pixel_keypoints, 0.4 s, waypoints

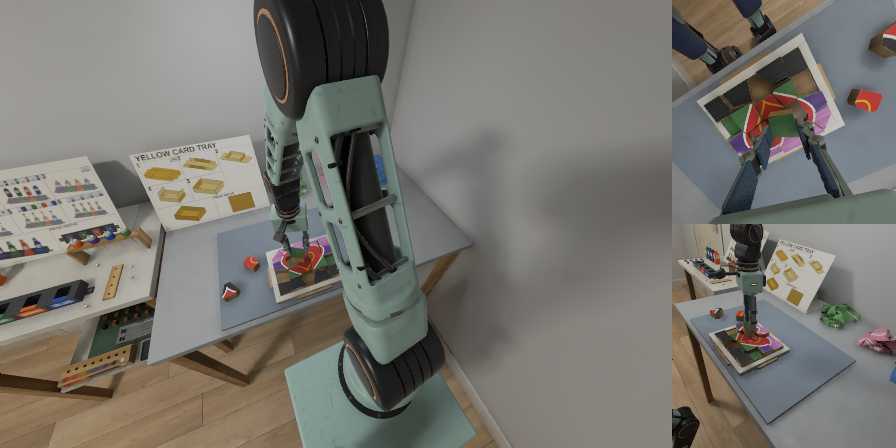R -128 82 737, 0 65 76, -99 8 -7, 41. Base. Camera 705, 0 -66 -75

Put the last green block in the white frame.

R434525451451556461434563451
